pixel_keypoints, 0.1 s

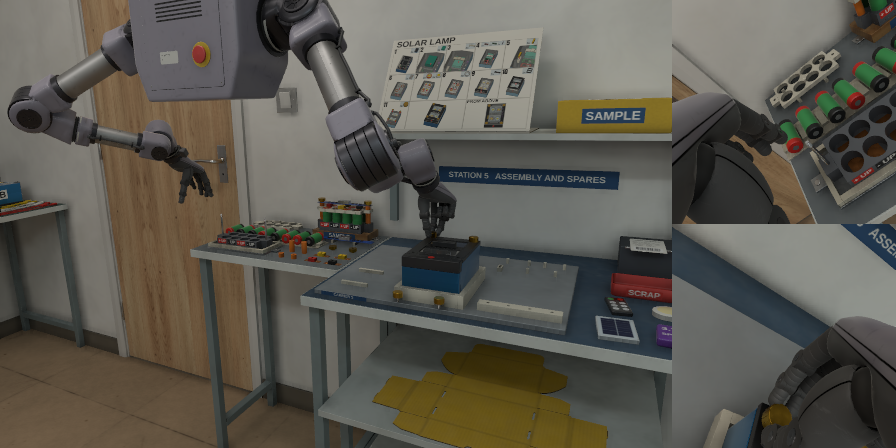R 240 18 1275, 2 97 24, 63 -20 75, 14, tips 15 33 124, 22 63 126, 5 62 126, -12 41 57, -27 38 53. L -439 -86 1581, 3 97 23, -48 22 -85, 96, tips 15 12 123, 26 -105 124, 5 -106 125, -16 -106 122, -40 -102 103. Base. Camera 451, -3 -97 -23

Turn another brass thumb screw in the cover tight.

R595438500591509505596507495t502517494i499491497m500491496r500501499l500501499 L356400500346462500372453500t500500500 B500500500
